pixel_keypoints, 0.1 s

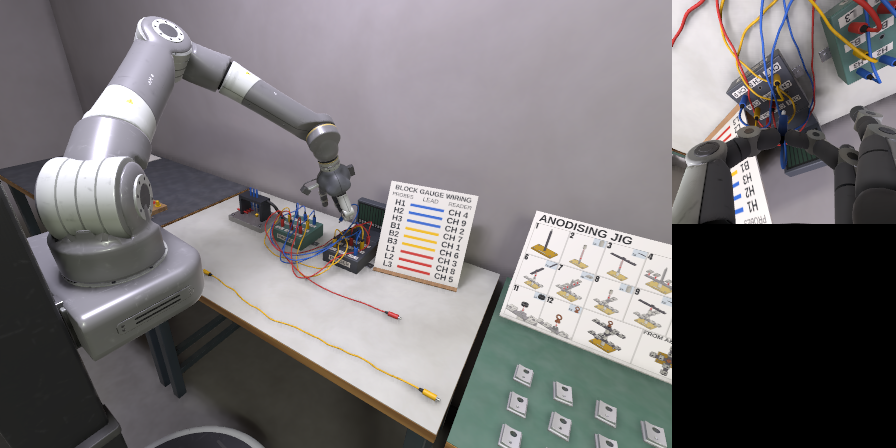R 24 -34 1096, 23 73 64, -37 -55 75, 5, tips 0 -17 159, 30 95 176, 0 11 161, -30 95 176. Camera 667, 4 -87 -49

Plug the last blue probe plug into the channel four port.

R491440516508483514506480508t500514492i500500500m500479487r500501499
